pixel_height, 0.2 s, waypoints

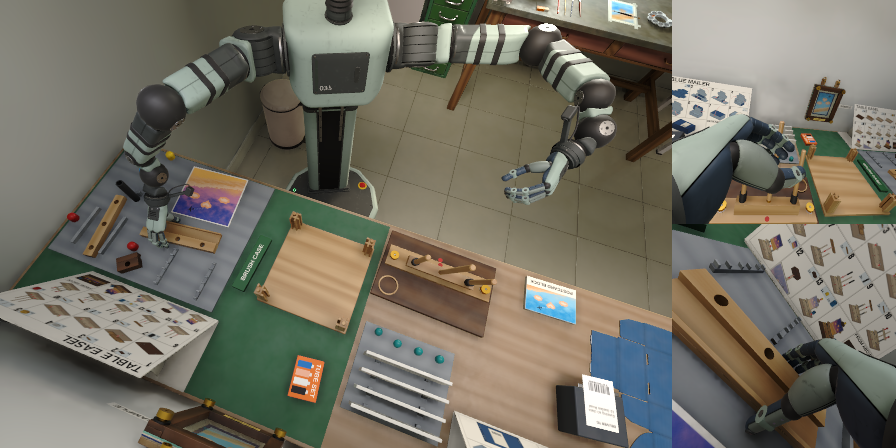R -483 938 395, 1 100 -1, -23 0 -97, 77, tips 13 -5 105, 18 85 105, 4 85 105, -10 85 103. L 398 587 371, -87 49 5, 7 3 100, 20, tips 12 -23 105, 18 -55 105, 3 -55 105, -10 -56 102. Base. Camera 962, 3 91 42, 100 -3 0

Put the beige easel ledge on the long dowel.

R171232022500500500501t500500500i499500500m500500500r500500500 L508183375500500500499t500500500i500500500m500501500r500500500 B500500500
